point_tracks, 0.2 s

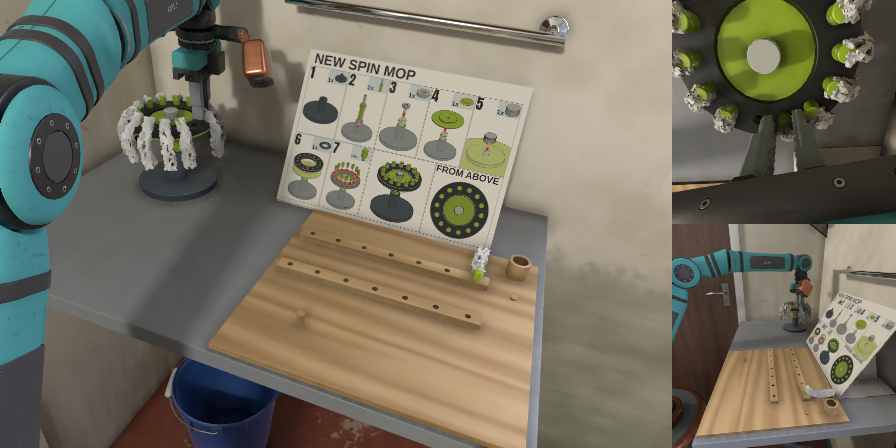R -254 -214 965, -9 82 56, 19 -54 82, 18. Camera 545, 7 -83 -56
0: (196.3, 44.4, 0.898)
1: (196.3, 112.9, 0.950)
2: (204.3, 105.8, 0.981)

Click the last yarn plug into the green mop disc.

0: (203.9, 32.8, 0.874)
1: (204.4, 103.8, 0.926)
2: (211.2, 96.7, 0.957)
